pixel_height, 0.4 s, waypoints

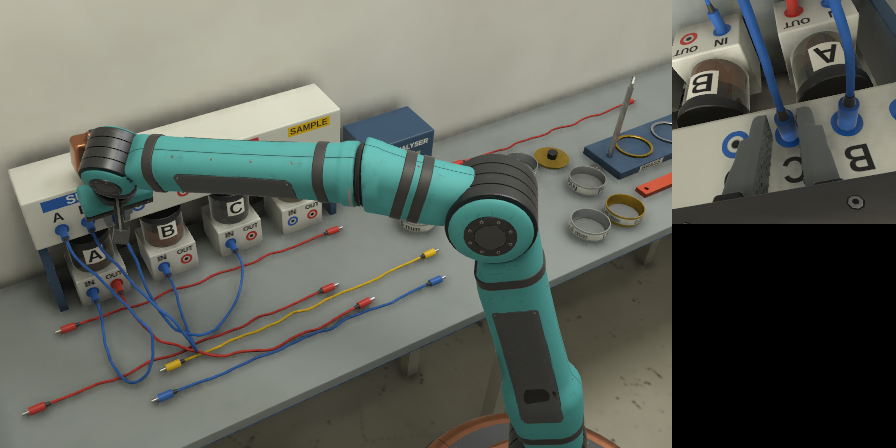R -377 847 962, -24 87 44, -88 0 -48, 20. Camera 1056, 0 67 74, 100 -1 0

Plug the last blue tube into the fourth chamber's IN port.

R125223232500502500500
